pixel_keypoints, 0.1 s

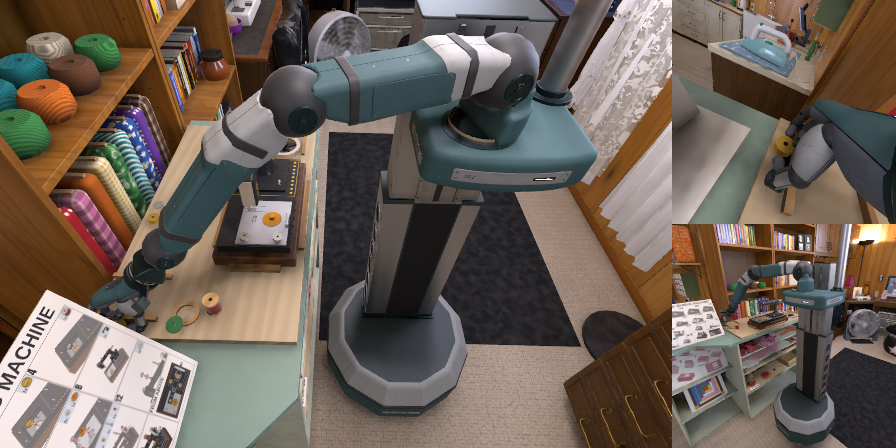R -441 216 756, -10 87 48, -99 -13 3, 23, tips 16 20 106, 17 74 108, 6 44 74. Base. Camera 1606, 2 -66 -75

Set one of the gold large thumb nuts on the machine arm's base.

R273586500294658500276654500t500502500i500498500m500500500 B500500500
